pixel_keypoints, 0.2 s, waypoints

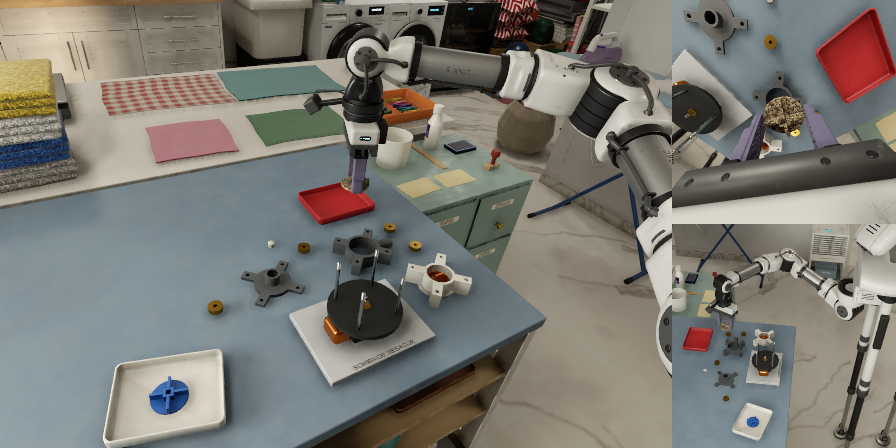R 36 -85 806, -6 81 59, -8 -59 80, 51. Base. Camera 582, 7 -80 -60

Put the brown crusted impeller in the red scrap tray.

R519327561513426564514404551 B500500500
